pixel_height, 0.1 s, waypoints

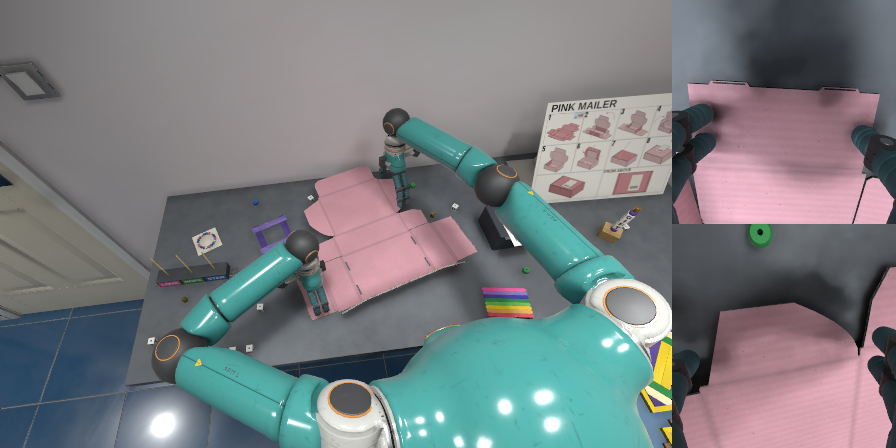R 139 800 681, 4 99 -9, 36 -10 -93, 126, tips 0 -72 146, 12 71 147, -12 71 147. L -103 829 349, -1 100 -1, -38 0 92, 100, tips 0 59 145, 12 -58 146, -12 -59 146. Base. Camera 848, -4 83 56, 100 5 0

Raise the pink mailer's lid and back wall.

R391190031502500501499t500500500i500500500m500500500 L313291007500500499499t500501501i500502501m500504502 B500500500
